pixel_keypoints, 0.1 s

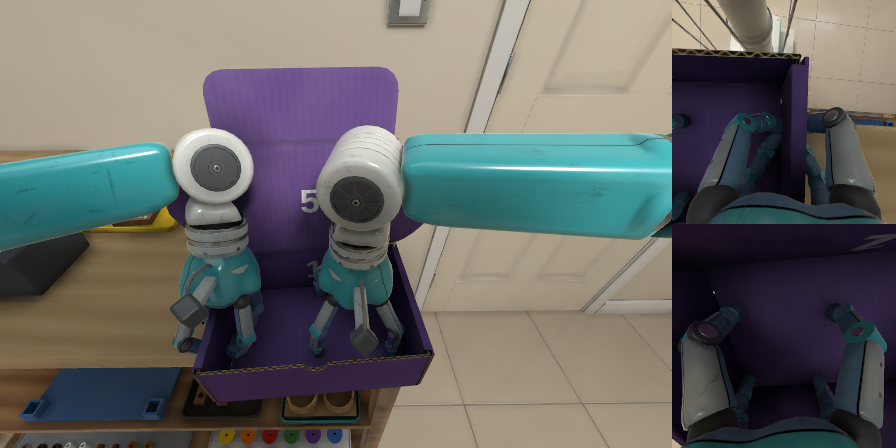R 23 124 372, 0 76 65, -71 -45 54, 108, tips 0 -60 123, 61 0 123, 0 61 123, -60 0 123. L -130 146 333, -4 96 29, -62 20 -75, 14, tips 0 17 119, 9 0 118, 0 -10 118, -16 0 119. Base. Head 0 40. Camera 349, 0 -76 -64

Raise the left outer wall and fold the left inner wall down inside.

R521551521558692509486599518t500500500i497500501m500500500r504500501 L382537499372692481404666500t500507503i513500504m500487504r493500503 B500500500
